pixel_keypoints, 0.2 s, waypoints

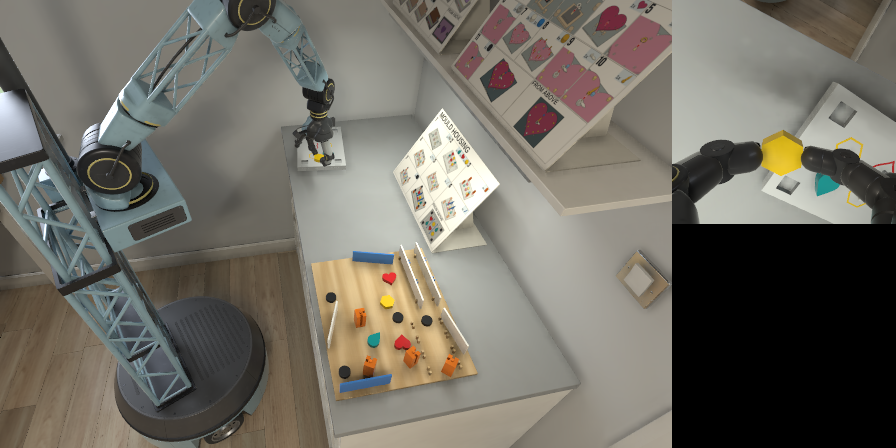R -64 -247 1476, -3 68 73, -54 -63 56, 33, tips 0 -31 158, 30 110 168, 0 25 160, -30 111 168. Camera 966, 1 -70 -71

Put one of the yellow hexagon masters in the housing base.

R479350537482394539476387532t500501500i500500500m500496499r500499500
